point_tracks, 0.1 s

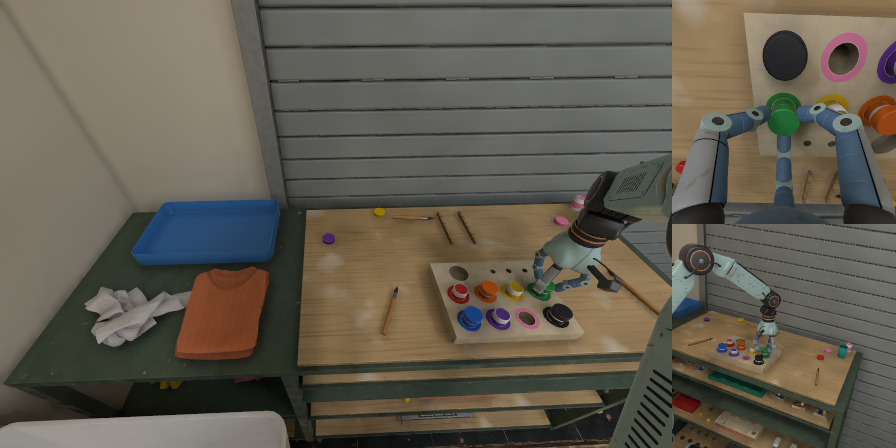R 491 138 643, 1 74 67, -90 -29 33, 31, tips 0 -24 145, 20 12 145, -19 11 145. Base. Camera 622, 0 -73 -69
0: (574.8, 247.1, 0.562)
1: (557.6, 286.0, 0.635)
2: (532.6, 278.0, 0.652)
3: (0.000, -0.024, 0.145)
4: (0.020, 0.012, 0.145)
5: (-0.019, 0.011, 0.145)
base: (0.000, 0.000, 0.000)

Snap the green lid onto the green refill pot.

0: (572.7, 249.5, 0.567)
1: (555.9, 287.9, 0.640)
2: (531.0, 279.9, 0.657)
3: (0.000, -0.026, 0.145)
4: (0.022, 0.014, 0.145)
5: (-0.021, 0.011, 0.145)
